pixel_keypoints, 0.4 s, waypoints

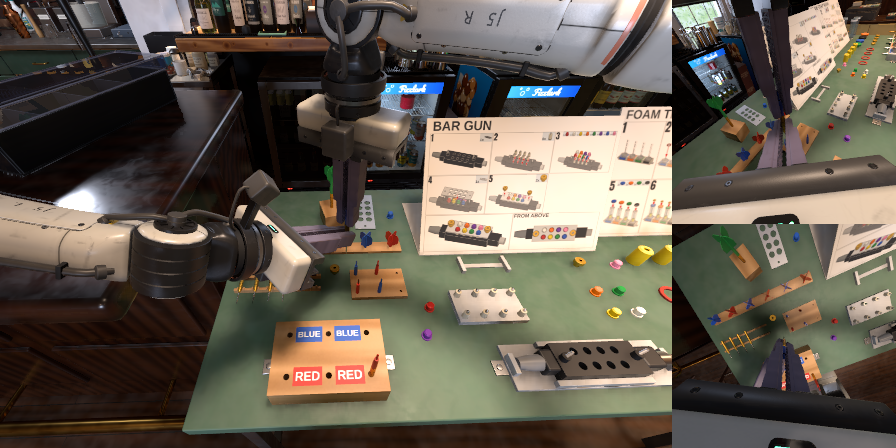R 19 -14 430, 0 72 69, 87 34 -36, 6. L 12 20 455, 64 -4 76, 67 52 -53, 7. Base. Camera 1351, 0 -72 -69

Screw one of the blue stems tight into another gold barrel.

R514380500510479506511492494 L450527500511521504502511496 B500500500
